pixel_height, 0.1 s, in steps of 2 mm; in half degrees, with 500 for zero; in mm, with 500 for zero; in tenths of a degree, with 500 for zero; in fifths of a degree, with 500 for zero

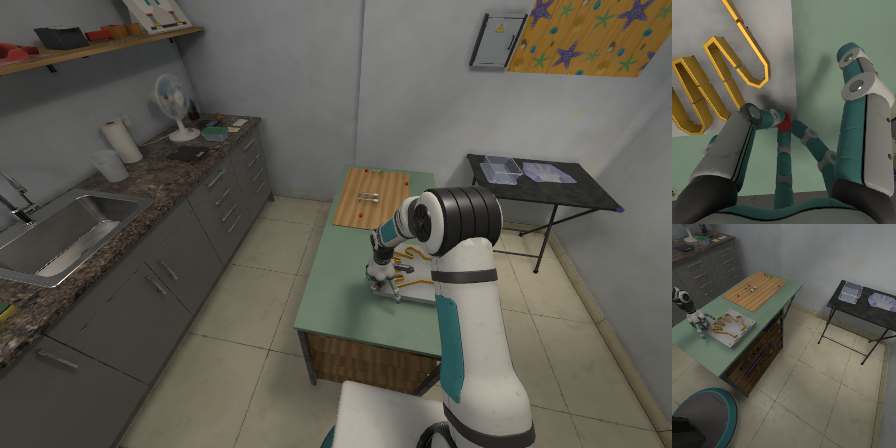R 169 822 514, 7 100 -3, -94 5 -33, 12, tips 0 -13 145, 89 -29 145, 8 12 146, -8 12 146, -89 -29 145. Base. Head 11 44. Camera 1713, 0 70 72, 100 0 0

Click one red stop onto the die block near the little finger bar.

R378284442500500500489t500522484i500500500m485481484r514481485l500500500 B500500500
